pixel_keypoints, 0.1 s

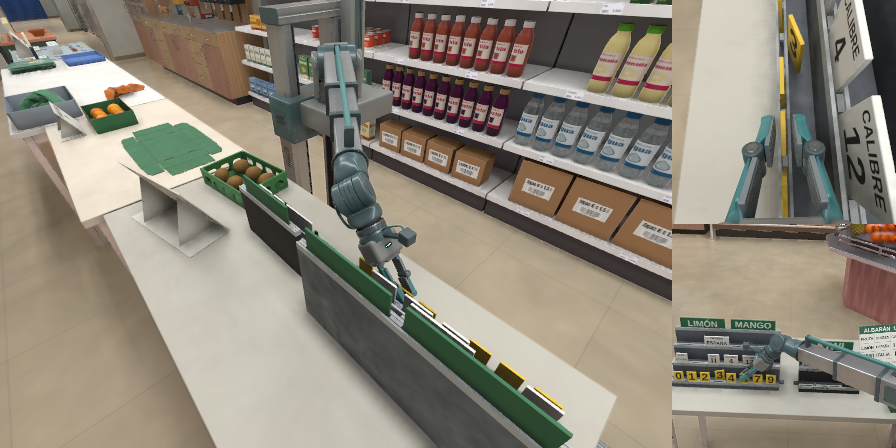R 141 143 645, 46 88 8, -75 44 -50, 17. Camera 594, -3 -77 -64

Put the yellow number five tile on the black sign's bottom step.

R541526500570598494564606507
